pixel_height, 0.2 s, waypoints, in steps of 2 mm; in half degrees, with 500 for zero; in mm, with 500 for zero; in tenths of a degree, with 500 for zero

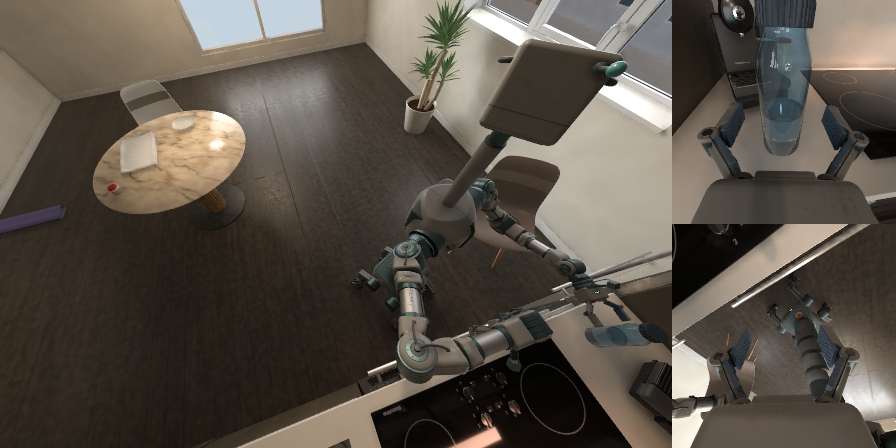R 486 882 70, -1 100 0, -99 -1 14, 85. L 973 924 103, 18 1 -98, -98 1 -18, 96. Base. Camera 1948, -3 86 51, 100 4 0

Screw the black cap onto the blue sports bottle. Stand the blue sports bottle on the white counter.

R485332534500500500500 L601306515500500500500 B500500500
